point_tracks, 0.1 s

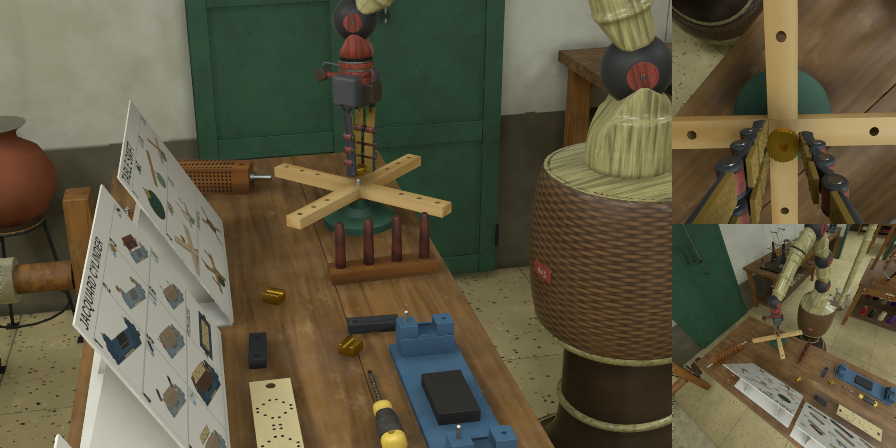R 42 -117 1878, 3 92 39, -58 33 -74, 29. Base. Camera 1536, -3 -92 -39
0: (355.8, 101.6, 1.831)
1: (364.1, 158.5, 1.896)
2: (349.8, 165.7, 1.859)
base: (0.000, 0.000, 0.000)

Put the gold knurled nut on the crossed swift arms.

0: (356.0, 105.0, 1.834)
1: (362.7, 162.6, 1.894)
2: (351.7, 168.2, 1.866)
